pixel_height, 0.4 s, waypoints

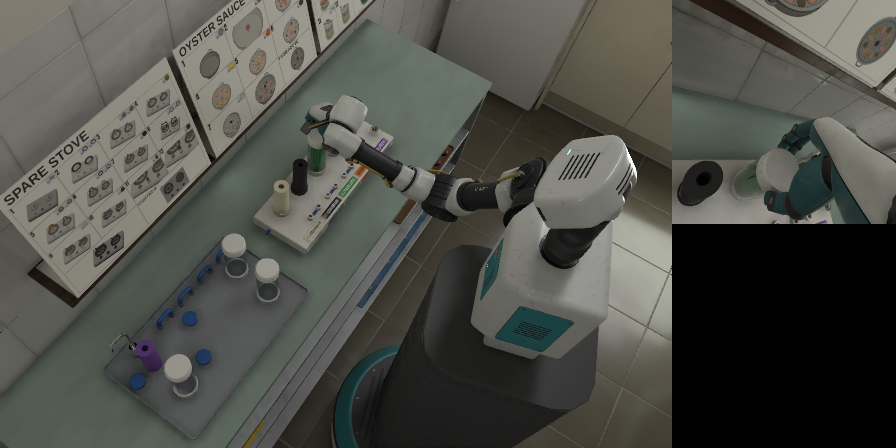R 52 1300 1040, -1 100 -1, -45 0 89, 51, tips 15 13 124, 24 79 125, 6 80 126, -10 43 56, -22 42 51. Base. Camera 1485, 6 86 51, 100 -8 0

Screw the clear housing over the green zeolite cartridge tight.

R318136186500598498485t504521497i499489499m500488497r500499500l501498501 B500499500
